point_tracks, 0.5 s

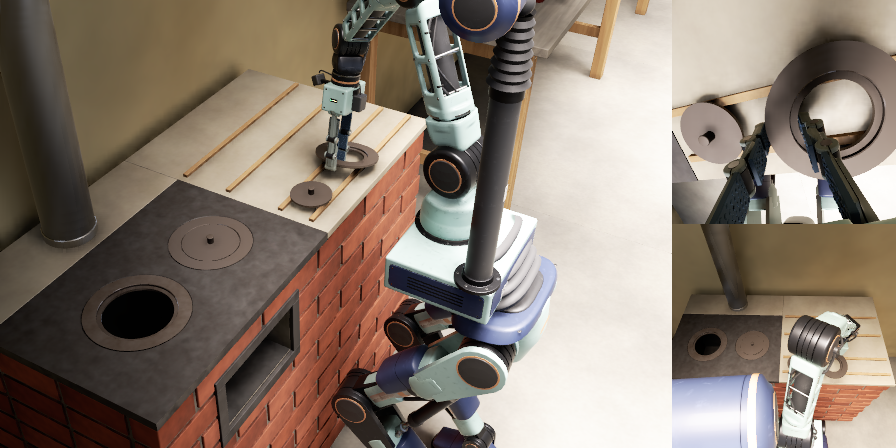R 1 -153 1931, -11 88 46, 47 -36 81, 35. Base. Camera 1923, 1 -79 -62
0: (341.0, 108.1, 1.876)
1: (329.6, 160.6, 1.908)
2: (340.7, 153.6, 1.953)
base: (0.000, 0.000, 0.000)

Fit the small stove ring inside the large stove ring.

0: (354.8, 87.0, 1.908)
1: (338.5, 137.1, 1.914)
2: (341.9, 137.9, 1.933)
